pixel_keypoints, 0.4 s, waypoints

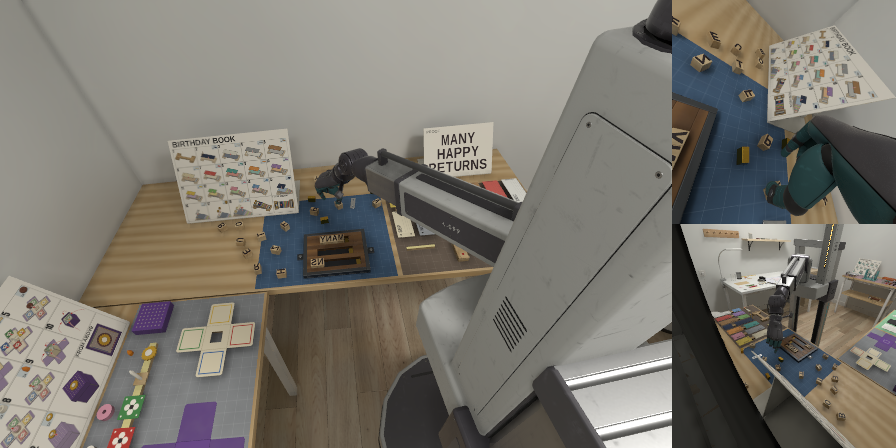R -20 -85 1132, 17 55 82, -88 -29 38, 20, tips 15 20 122, 15 75 123, 6 36 87, -9 31 78, -18 32 70. Base. Camera 848, -8 -69 -72

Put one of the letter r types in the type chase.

R486426501499464500487458503t500500500i500500500m500500500r500500498l501500500 B569473501
